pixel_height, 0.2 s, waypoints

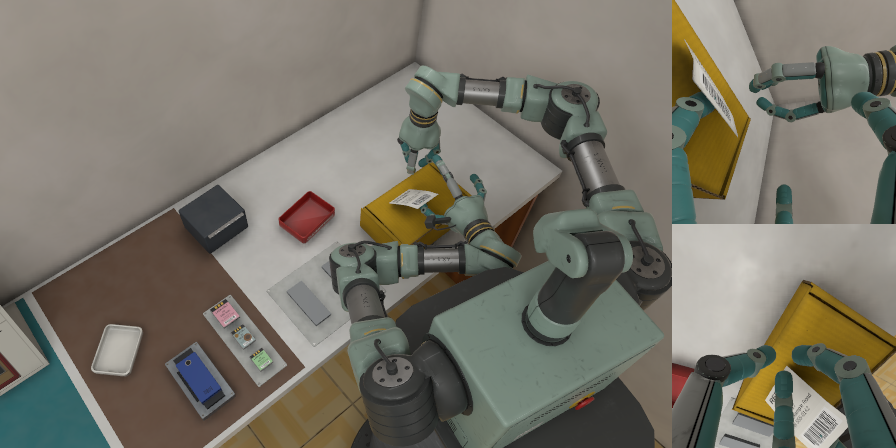R 193 1057 892, 0 100 0, 64 0 -77, 19, tips 0 -18 147, 15 9 147, -15 9 146. L 248 1008 794, -30 16 94, -36 -93 5, 134, tips 0 75 146, 65 -38 146, -65 -37 147. Base. Camera 1195, 0 83 56, 100 0 0

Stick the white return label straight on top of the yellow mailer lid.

R414162138500500500501i500500500m500500500 L448178188506501501501t500500500i501500499m501500500 B500500500
